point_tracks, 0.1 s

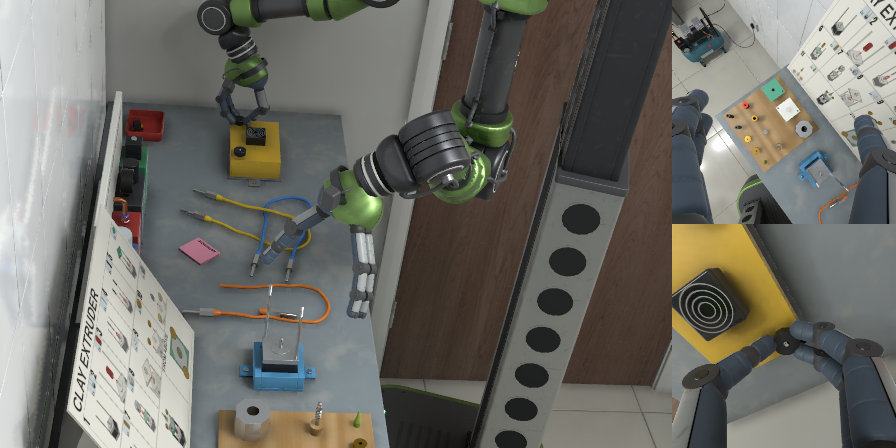R -198 -221 2274, -16 77 62, -92 -34 18, 12, tips 0 -15 143, 12 14 145, -12 15 145. L -29 73 1421, -43 89 12, -79 -44 43, 126, tips 0 75 145, 12 -74 147, -12 -74 147. Base. Camera 1281, 12 -79 -60
0: (245.9, 67.5, 2.200)
1: (246.8, 119.3, 2.271)
2: (232.8, 114.4, 2.277)
3: (0.000, -0.015, 0.143)
4: (0.012, 0.014, 0.145)
5: (-0.012, 0.015, 0.145)
10: (352.4, 196.3, 1.406)
11: (269.6, 253.5, 1.452)
12: (357.2, 305.4, 1.390)
13: (0.000, 0.075, 0.145)
14: (0.012, -0.074, 0.147)
15: (-0.012, -0.074, 0.147)
base: (0.000, 0.000, 0.000)

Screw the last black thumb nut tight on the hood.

0: (243.9, 66.9, 2.196)
1: (241.6, 118.8, 2.266)
2: (237.5, 113.6, 2.278)
3: (0.000, 0.023, 0.116)
4: (0.012, -0.016, 0.127)
5: (-0.012, -0.019, 0.125)
10: (352.8, 196.2, 1.406)
11: (269.9, 253.4, 1.452)
12: (357.5, 305.3, 1.390)
